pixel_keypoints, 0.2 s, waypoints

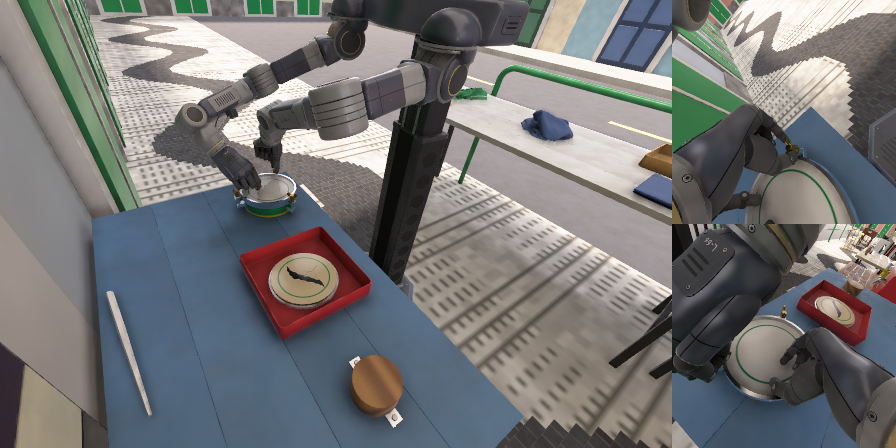R -253 -118 919, 16 57 81, 77 44 -46, 13, tips 19 27 123, 16 66 123, 6 44 73, -10 40 64, -22 39 59. L -200 -186 985, -6 77 64, 39 61 -69, 8, tips 18 -31 125, 15 -64 126, 6 -44 74, -10 -41 66, -21 -39 59. Base. Camera 577, 7 -77 -64

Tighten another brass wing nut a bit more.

R401401509413440510422448506t496494501i499507502m500500499l501500499 L435361501439416504437412497t488497498i501506499m500500498r500500500l500500500 B500500500
